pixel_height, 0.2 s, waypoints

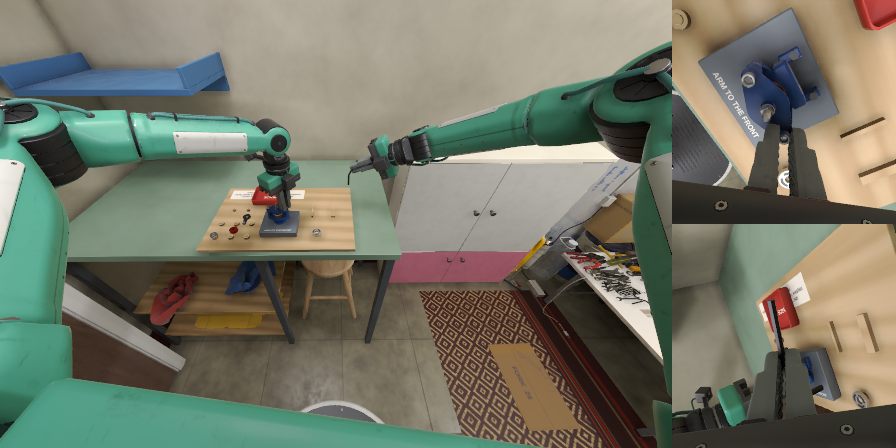R 59 359 620, -82 50 30, 47 87 -16, 4. L -154 433 529, 0 100 0, 61 0 80, 9. Camera 536, 0 70 72, 100 0 0

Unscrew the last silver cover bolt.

R354167178500500500496 L284204102500437500497
